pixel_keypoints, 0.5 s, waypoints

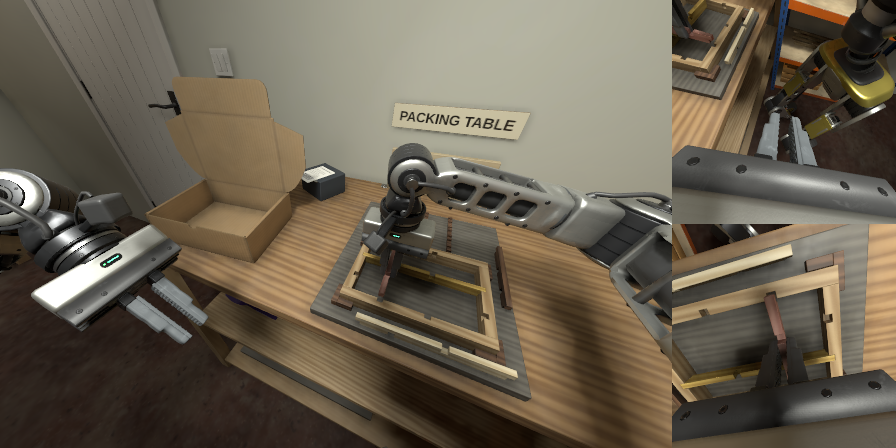R 105 89 443, 0 79 62, -92 -25 32, 9. L -180 123 274, 70 69 18, -38 57 -73, 14. Base. Camera 412, 0 -79 -61

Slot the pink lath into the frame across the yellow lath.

R561497506556570508547566501 L267552502 B500500500
